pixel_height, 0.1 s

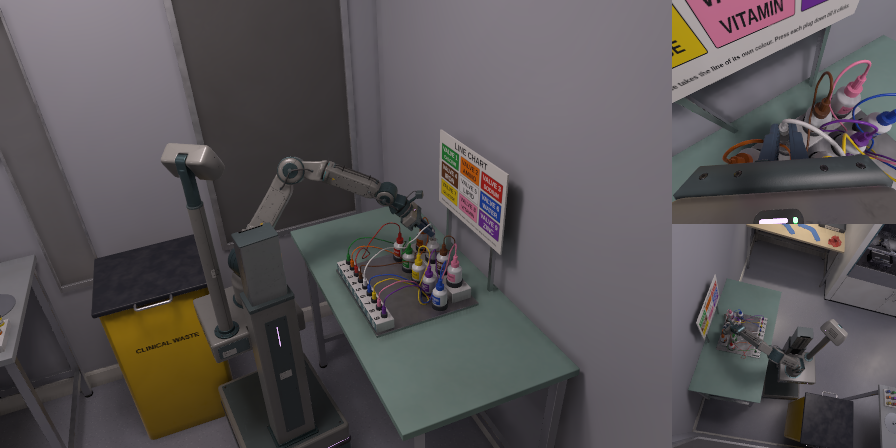R 257 1112 1689, 69 71 -11, -17 0 -99, 13. Base. Camera 1295, -4 53 85, 100 9 0

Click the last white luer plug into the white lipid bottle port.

R430233173500500500487 B500500500
